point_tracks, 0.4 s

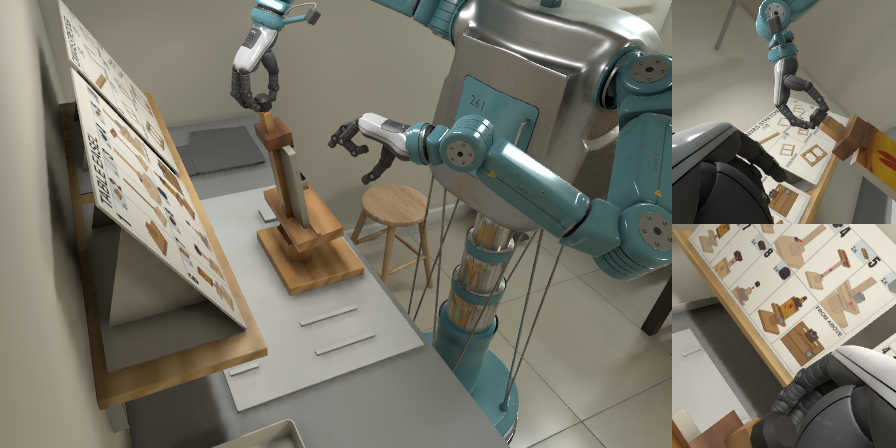R -147 -248 1050, 13 75 65, -74 51 -43, 29, tips 15 25 124, 22 68 126, 4 69 125. L 26 -112 916, -54 46 70, 68 73 4, 48, tips 15 -4 124, 15 -89 125, 6 -44 74. Camera 895, 5 -80 -60
0: (247.3, 40.7, 0.972)
1: (271.4, 94.1, 1.060)
2: (251.8, 104.1, 1.039)
3: (0.015, 0.025, 0.124)
4: (0.022, 0.068, 0.126)
5: (0.004, 0.069, 0.125)
10: (391.9, 117.1, 0.832)
11: (362.8, 172.9, 0.918)
12: (336.4, 144.4, 0.915)
13: (0.015, -0.004, 0.124)
14: (0.015, -0.089, 0.125)
15: (0.006, -0.044, 0.074)

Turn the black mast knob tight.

0: (245.3, 40.9, 0.971)
1: (268.6, 98.9, 1.045)
2: (252.2, 99.6, 1.053)
3: (0.017, 0.032, 0.123)
4: (0.021, 0.063, 0.124)
5: (0.004, 0.068, 0.125)
10: (391.9, 117.3, 0.832)
11: (362.7, 172.9, 0.918)
12: (336.6, 144.6, 0.915)
14: (0.016, -0.089, 0.126)
15: (0.006, -0.044, 0.075)
